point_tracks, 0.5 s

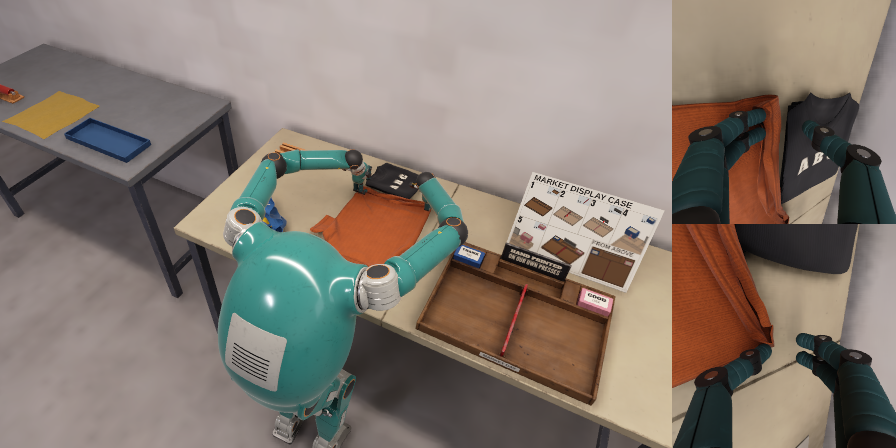R 388 -97 1979, 29 22 93, 38 -92 10, 27, tips 0 -22 146, 12 21 147, -12 21 147. L 123 -168 2052, 25 31 92, 42 -89 18, 40, tips 0 29 145, 12 -28 147, -12 -28 147. Base. Camera 2176, -1 -71 -71
0: (428.6, 190.1, 1.868)
1: (429.8, 204.0, 1.977)
2: (434.0, 193.4, 1.982)
3: (0.000, -0.022, 0.146)
4: (0.012, 0.021, 0.147)
5: (-0.012, 0.021, 0.147)
10: (358.6, 170.8, 1.942)
11: (367.6, 176.1, 2.058)
12: (361.7, 188.7, 2.047)
13: (0.000, 0.029, 0.145)
14: (0.012, -0.028, 0.147)
15: (-0.012, -0.028, 0.147)
base: (0.000, 0.000, 0.000)

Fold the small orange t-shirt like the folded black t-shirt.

0: (428.7, 186.8, 1.847)
1: (429.8, 201.5, 1.955)
2: (434.0, 191.3, 1.961)
3: (0.000, -0.020, 0.146)
4: (0.012, 0.019, 0.147)
5: (-0.012, 0.019, 0.147)
15: (-0.012, -0.027, 0.147)
